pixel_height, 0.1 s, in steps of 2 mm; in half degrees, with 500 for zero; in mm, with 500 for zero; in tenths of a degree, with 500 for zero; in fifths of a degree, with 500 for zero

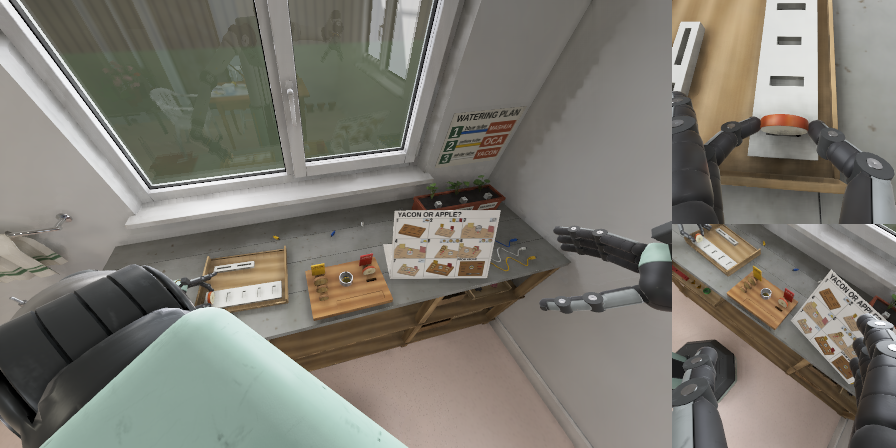R 399 341 216, -51 66 55, 59 -19 78, 126, tips 0 -75 145, 23 74 147, 0 74 147, -23 74 147. L -496 823 396, 65 73 20, 18 10 -98, 43, tips 0 32 145, 23 -89 140, 0 -29 146, -23 -90 139. Base. Head 31 46. Camera 1637, 0 72 69, 100 0 0

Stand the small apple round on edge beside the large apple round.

R561268648 L207296407500500500485t500495499i500497497m500507498r500502501 B500500500
